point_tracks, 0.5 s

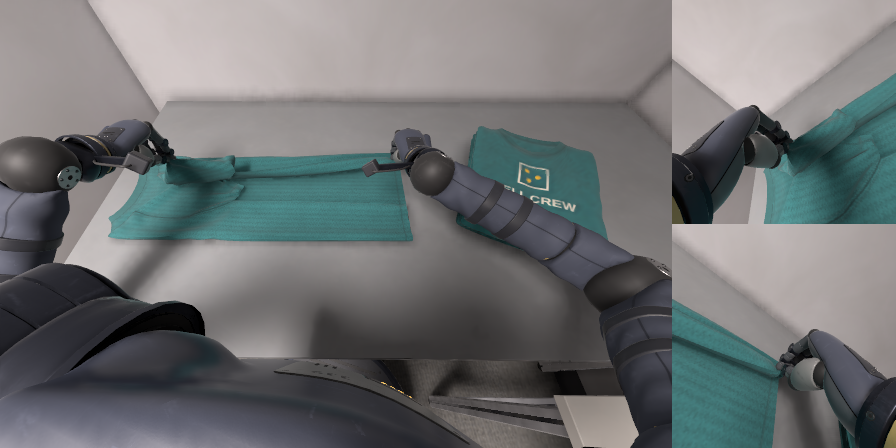R 149 -162 635, 0 14 99, 1 -99 14, 0, tips 13 56 118, 20 55 125, 2 57 125, -12 51 122, -27 53 109. L -354 -134 529, 0 20 98, -1 98 -20, 0, tips 14 -51 120, 22 -55 126, 4 -51 124, -13 -47 122, -27 -49 109. Base. Head 17 57. Camera 491, 0 -54 -84
0: (408.2, 135.6, 0.516)
1: (394.7, 162.3, 0.633)
2: (394.5, 154.6, 0.636)
3: (0.013, 0.056, 0.118)
4: (0.020, 0.055, 0.125)
5: (0.002, 0.057, 0.125)
6: (-0.012, 0.051, 0.122)
7: (-0.027, 0.053, 0.109)
10: (116.9, 125.5, 0.411)
11: (164.8, 163.2, 0.527)
12: (166.1, 154.3, 0.531)
13: (0.014, -0.051, 0.120)
14: (0.022, -0.055, 0.126)
15: (0.004, -0.051, 0.124)
16: (-0.013, -0.047, 0.122)
17: (-0.027, -0.049, 0.109)
base: (0.000, 0.000, 0.000)
head: (0.299, 1.001)

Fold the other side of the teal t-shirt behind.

0: (408.7, 131.9, 0.514)
1: (395.0, 159.3, 0.632)
2: (394.8, 151.7, 0.634)
3: (0.019, 0.076, 0.105)
4: (0.020, 0.036, 0.115)
5: (0.005, 0.046, 0.120)
10: (114.1, 96.4, 0.406)
11: (163.8, 137.0, 0.524)
12: (164.7, 127.8, 0.526)
13: (0.020, -0.076, 0.104)
14: (0.019, -0.031, 0.115)
15: (0.004, -0.044, 0.120)
17: (-0.028, -0.050, 0.109)
head: (0.296, 1.001)
